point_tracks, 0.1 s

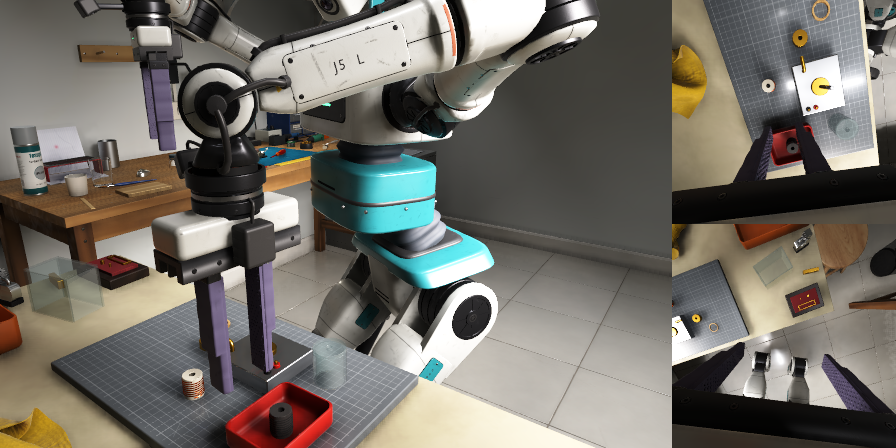R -287 -143 817, 1 95 31, -42 -28 86, 128. L -94 143 497, 2 95 31, 69 -23 68, 38. Base. Camera 364, -1 -95 -31
0: (151.5, 58.9, 0.779)
1: (166.5, 141.9, 0.753)
2: (155.6, 130.5, 0.880)
10: (231.9, 253.9, 0.460)
11: (264.3, 353.6, 0.517)
12: (216.7, 378.6, 0.477)
base: (0.000, 0.000, 0.000)

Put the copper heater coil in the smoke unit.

0: (151.6, 58.9, 0.779)
1: (166.6, 141.9, 0.752)
2: (155.7, 130.5, 0.880)
10: (199.6, 247.7, 0.481)
11: (237.3, 348.6, 0.530)
12: (181.5, 362.2, 0.507)
